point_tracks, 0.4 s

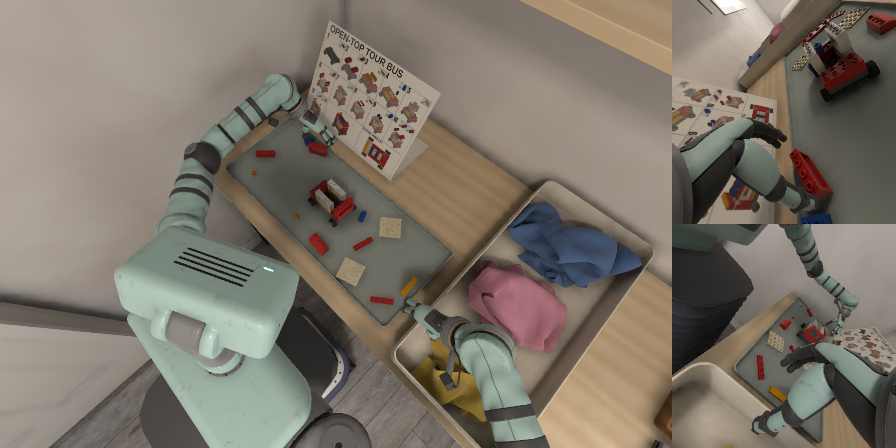R 190 225 723, 4 39 92, -64 -69 32, 71, tips 13 -3 104, 20 80 105, 5 81 105. L -60 -266 1015, 5 38 92, -94 -31 17, 74, tips 13 4 104, 20 -82 105, 5 -82 105. Base. Camera 897, -4 -39 -92
0: (430.5, 314.9, 0.612)
1: (433.0, 337.3, 0.708)
2: (404.1, 305.8, 0.737)
3: (0.013, -0.003, 0.104)
4: (0.020, 0.080, 0.105)
5: (0.005, 0.081, 0.105)
10: (312.2, 114.1, 0.904)
11: (303.0, 136.5, 1.023)
12: (330.0, 144.2, 1.007)
13: (0.013, 0.004, 0.104)
14: (0.020, -0.082, 0.105)
15: (0.005, -0.082, 0.105)
base: (0.000, 0.000, 0.000)

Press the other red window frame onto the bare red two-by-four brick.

3: (0.013, -0.002, 0.104)
10: (312.7, 119.9, 0.928)
11: (303.6, 141.0, 1.047)
12: (329.9, 148.9, 1.030)
14: (0.020, -0.083, 0.105)
